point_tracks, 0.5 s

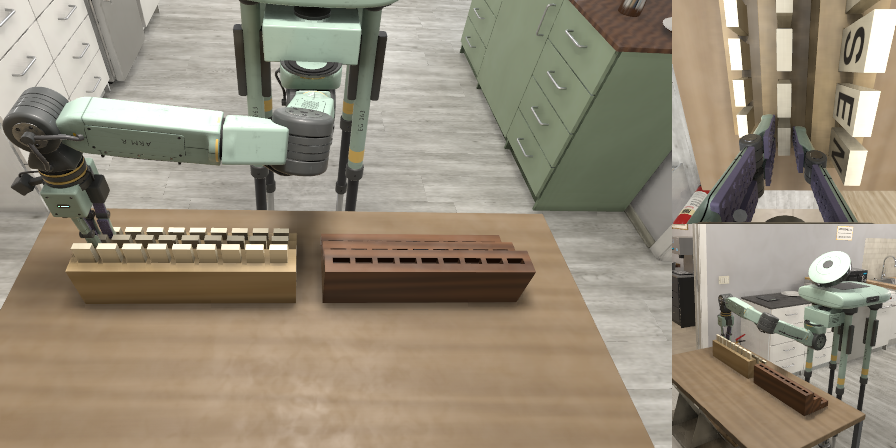R -421 22 806, -7 67 74, 4 74 -67, 18. Base. Camera 742, 7 -67 -74
0: (72.2, 186.3, 0.717)
1: (99.9, 227.6, 0.818)
2: (93.3, 244.1, 0.793)
base: (0.000, 0.000, 0.000)

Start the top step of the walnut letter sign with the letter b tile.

0: (74.2, 190.3, 0.723)
1: (99.9, 234.6, 0.819)
2: (96.4, 243.3, 0.805)
